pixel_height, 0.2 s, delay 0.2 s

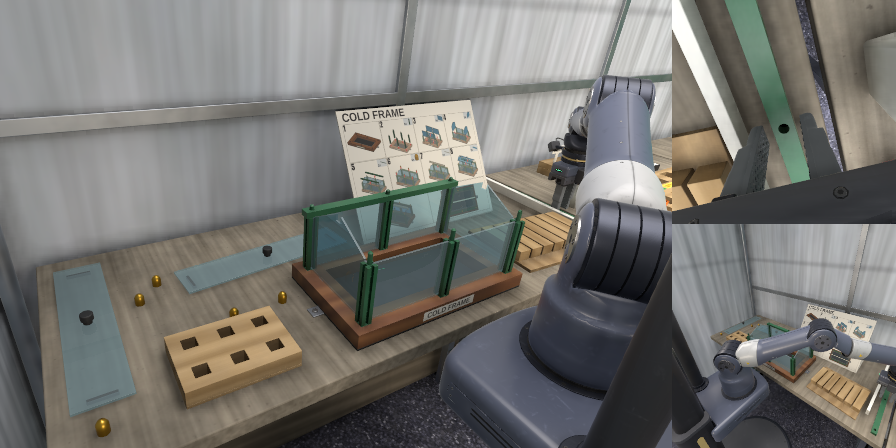R 629 475 1101, 0 100 0, 85 0 52, 30. Base. Camera 504, 3 46 89, 100 -6 0

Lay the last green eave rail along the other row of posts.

R558209014500500500500 B500500500
